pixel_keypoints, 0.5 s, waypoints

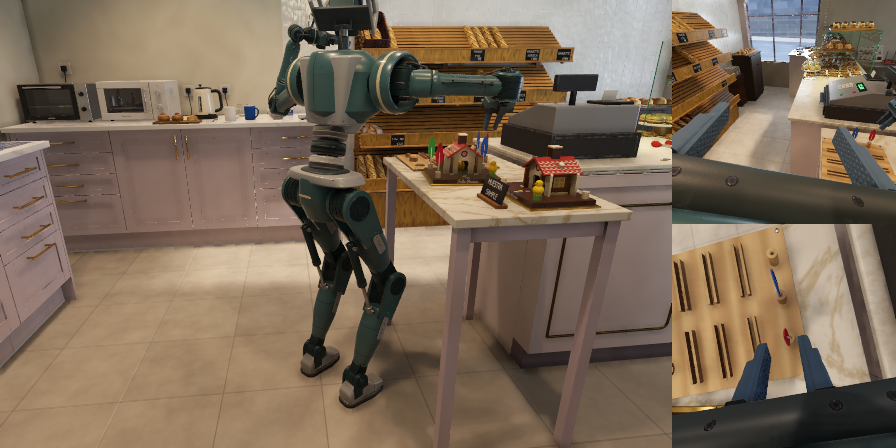R 609 -385 1678, -4 68 73, 99 -5 10, 30. L 31 -787 1828, 94 -1 35, 30 53 -79, 110. Base. Camera 1226, -1 -94 -34

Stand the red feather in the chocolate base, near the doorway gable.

R662312502646353502658353502 L480219500 B500500500
